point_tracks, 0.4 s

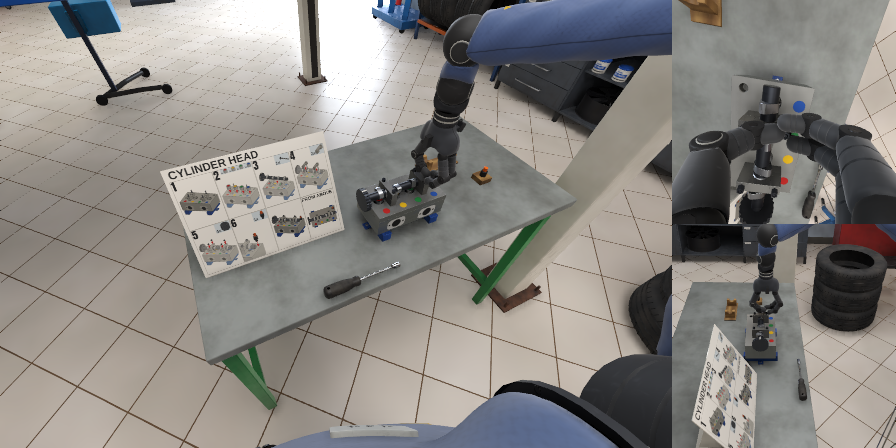R 265 -132 862, 0 66 76, 51 65 -57, 0, tips 0 -10 159, 15 2 156, -15 14 161. Base. Head -12 49. Camera 1541, 0 -65 -76
0: (437.5, 141.2, 0.771)
1: (424.5, 175.2, 0.868)
2: (429.3, 179.1, 0.856)
3: (0.000, -0.010, 0.159)
4: (0.015, 0.002, 0.156)
5: (-0.015, 0.014, 0.161)
base: (0.000, 0.000, 0.000)
head: (-0.209, 0.855)

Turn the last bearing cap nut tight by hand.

0: (439.1, 142.7, 0.768)
1: (428.3, 176.4, 0.865)
2: (428.1, 180.9, 0.852)
3: (0.000, 0.004, 0.149)
4: (0.015, -0.003, 0.153)
5: (-0.015, -0.004, 0.152)
